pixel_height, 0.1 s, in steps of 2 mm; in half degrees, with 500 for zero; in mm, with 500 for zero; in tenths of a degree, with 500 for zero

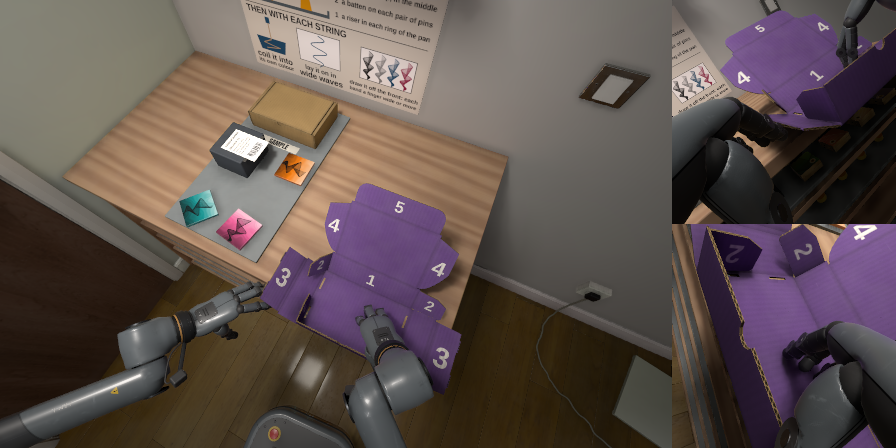R 57 753 74, 3 99 -13, -22 13 97, 96, tips 17 -17 120, 29 109 122, 6 108 121, -18 106 121. L -219 752 137, 40 91 10, -70 37 -61, 96, tips 17 16 120, 29 -103 125, 6 -111 123, -18 -110 120. Base. Camera 1636, -3 89 45, 100 3 0

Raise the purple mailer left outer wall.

R371345437495500500500t500500500i500500500m500504501r500500500 L255314445499507500495t500489503i500505501m500504501r500504501 B500500500
